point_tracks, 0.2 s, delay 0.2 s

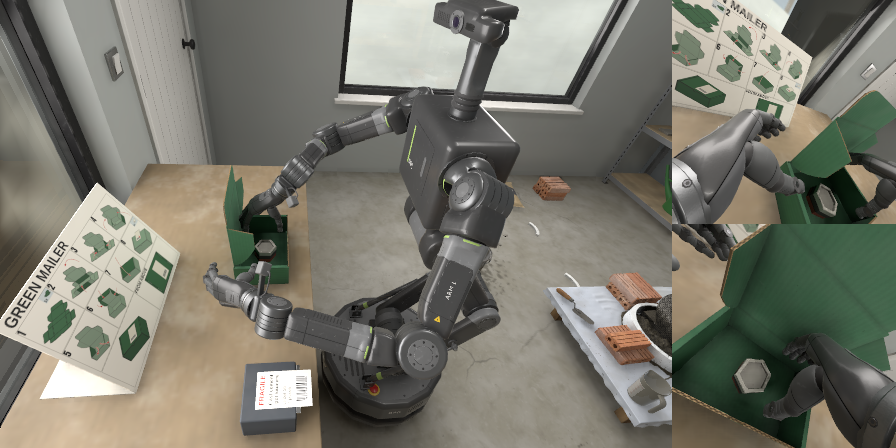R -222 15 1073, -8 75 66, -99 4 -16, 83, tips 15 -2 124, 21 96 125, 4 96 126, -13 96 122, -27 96 106. L -258 110 890, -13 -36 92, 99 -1 14, 83, tips 15 3 124, 21 -96 126, 4 -94 125, -12 -98 121, -27 -94 108. Base. Camera 1624, 9 -75 -66
0: (259.6, 196.6, 0.994)
1: (279.3, 227.4, 1.081)
2: (244.8, 228.7, 1.064)
3: (0.015, -0.002, 0.124)
4: (0.021, 0.096, 0.125)
5: (0.004, 0.096, 0.126)
6: (-0.013, 0.096, 0.122)
7: (-0.027, 0.096, 0.106)
10: (225.6, 292.3, 0.779)
11: (253.7, 266.1, 0.897)
12: (211.9, 267.1, 0.883)
13: (0.015, 0.003, 0.124)
14: (0.021, -0.096, 0.126)
15: (0.004, -0.094, 0.125)
16: (-0.012, -0.098, 0.121)
17: (-0.027, -0.094, 0.108)
base: (0.000, 0.000, 0.000)

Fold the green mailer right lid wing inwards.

0: (259.5, 195.5, 0.992)
1: (279.5, 226.3, 1.079)
2: (244.9, 227.7, 1.063)
7: (-0.028, 0.097, 0.106)
10: (225.7, 293.2, 0.778)
11: (254.2, 267.2, 0.896)
12: (211.9, 268.2, 0.882)
13: (0.015, 0.002, 0.125)
15: (0.004, -0.096, 0.125)
16: (-0.012, -0.097, 0.121)
17: (-0.028, -0.097, 0.106)
